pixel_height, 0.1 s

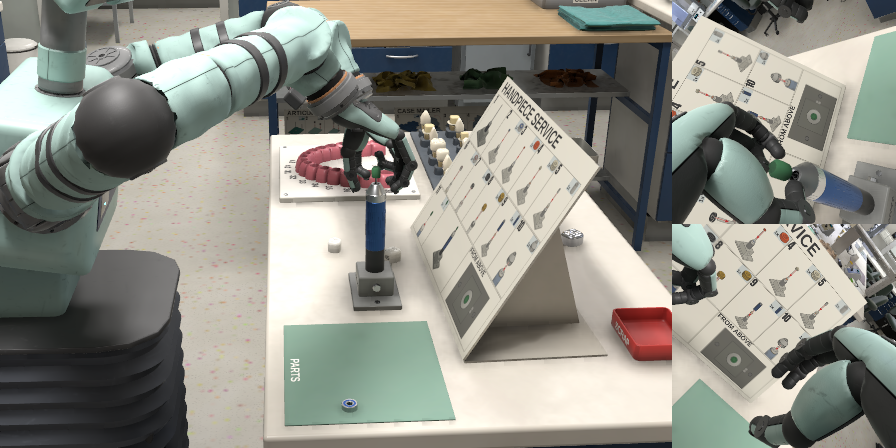R 48 417 1071, 0 100 0, 100 0 6, 36, tips 13 15 105, 20 64 105, 5 64 105. L 59 469 1204, 0 100 0, -85 0 52, 14, tips 14 -21 90, 14 -58 92, 5 -37 60. Base. Camera 642, 0 40 91, 100 0 0

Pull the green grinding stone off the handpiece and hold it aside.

R374182225t500500500i500500499m500500500 L377185169500500500497t500497500i500503500m500500501 B500500500
